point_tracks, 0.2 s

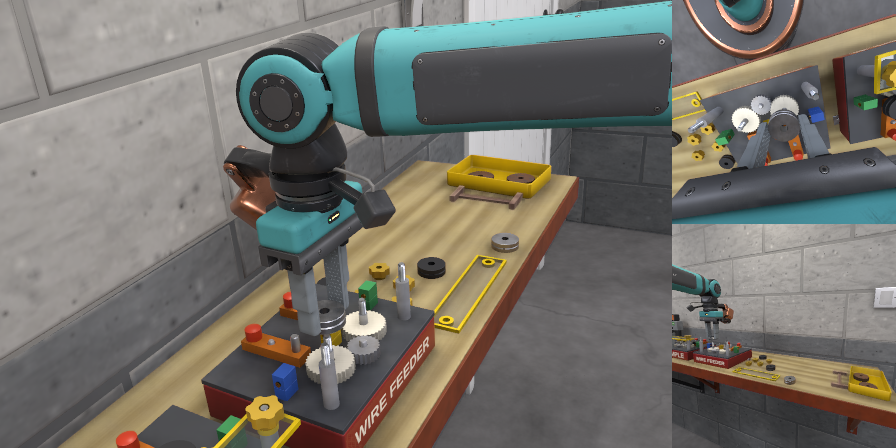R -12 86 634, 9 90 42, -55 40 -73, 41. Camera 1350, -9 -90 -42
0: (309.7, 198.8, 0.583)
1: (339.4, 293.4, 0.656)
2: (305.4, 323.5, 0.611)

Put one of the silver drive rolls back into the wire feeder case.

0: (309.9, 204.2, 0.584)
1: (336.6, 300.6, 0.653)
2: (308.1, 325.8, 0.616)
